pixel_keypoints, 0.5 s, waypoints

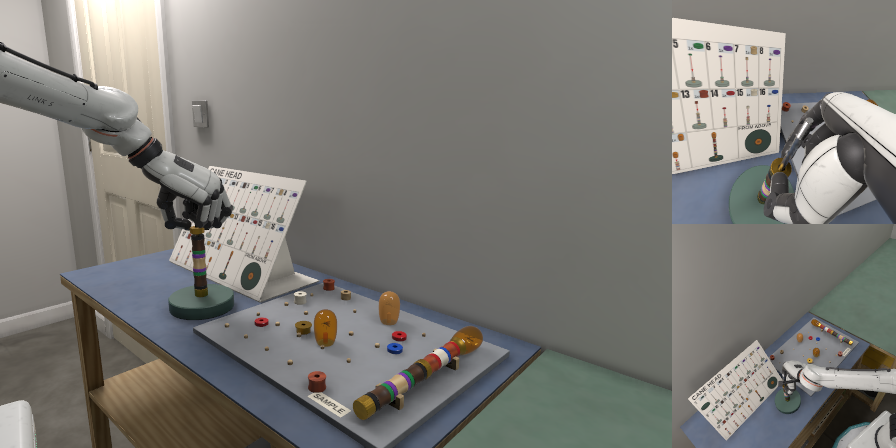R -294 15 1004, -8 85 52, 99 -1 17, 12, tips 25 42 155, 25 85 156, 9 64 89, -15 61 79, -31 59 73. Base. Camera 429, 0 -97 -24

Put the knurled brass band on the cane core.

R346433505360508508366510492t501508498i501494498m500500500r500500500l501499500 B500500500
